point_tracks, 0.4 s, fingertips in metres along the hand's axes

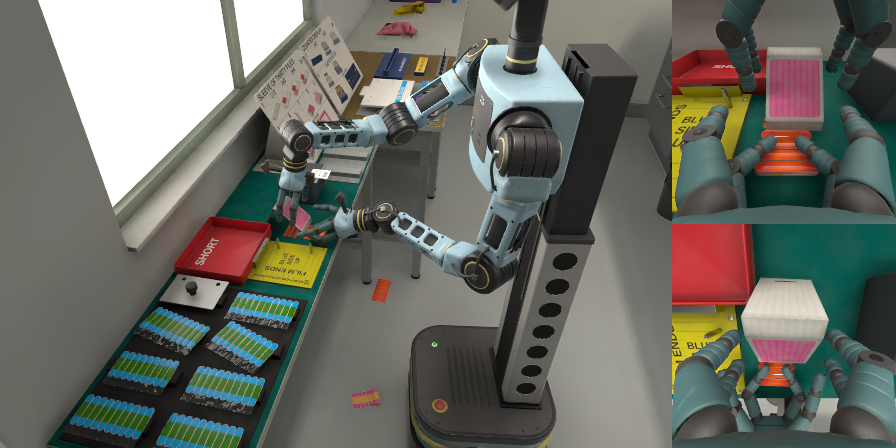R -118 -44 1404, -10 77 63, 24 -59 77, 87, tips 19 -52 131, 19 52 131, -19 55 131, -19 -54 131. L -66 6 1404, -90 10 42, 29 -58 76, 112, tips 19 66 131, 19 -66 131, -19 -16 129, -19 20 129. Base. Camera 1675, -3 -80 -60
0: (293.5, 170.0, 1.329)
1: (285.3, 218.5, 1.363)
2: (297.3, 196.1, 1.445)
3 thumb: (0.019, -0.052, 0.131)
4 index: (0.019, 0.052, 0.131)
5 middle: (-0.019, 0.055, 0.131)
6 ring: (-0.019, -0.054, 0.131)
10: (351.3, 220.8, 1.354)
11: (318.4, 211.4, 1.454)
12: (302.7, 239.9, 1.354)
13 thumb: (0.019, 0.066, 0.131)
14 index: (0.019, -0.066, 0.131)
15 middle: (-0.019, -0.016, 0.129)
16 ring: (-0.019, 0.020, 0.129)
base: (0.000, 0.000, 0.000)

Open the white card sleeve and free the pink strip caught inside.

0: (290.5, 170.3, 1.332)
1: (281.4, 218.5, 1.366)
2: (295.0, 196.4, 1.448)
10: (351.9, 221.9, 1.356)
11: (319.2, 212.7, 1.457)
12: (303.5, 241.3, 1.357)
13 thumb: (0.019, 0.066, 0.132)
14 index: (0.019, -0.065, 0.132)
15 middle: (-0.019, -0.015, 0.130)
16 ring: (-0.019, 0.026, 0.131)
